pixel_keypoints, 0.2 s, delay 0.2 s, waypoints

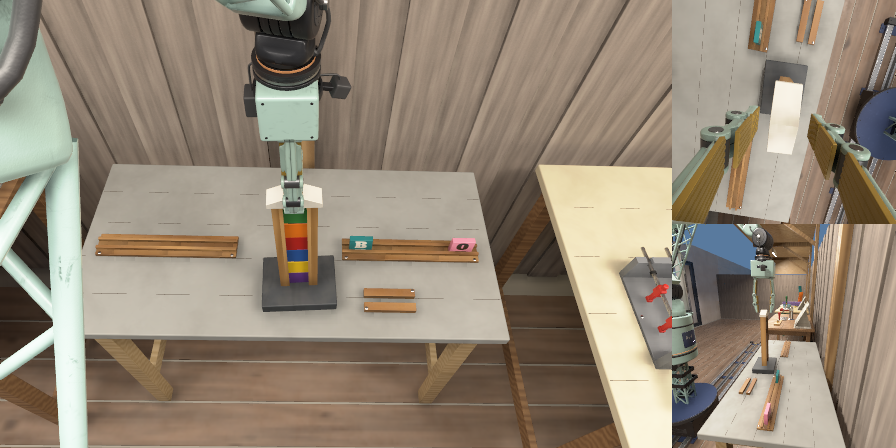R -74 -67 823, -4 58 82, 6 82 -57, 66. Base. Camera 1017, 4 -57 -82

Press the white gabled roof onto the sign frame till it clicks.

R454374512457433496457461527 B500500500
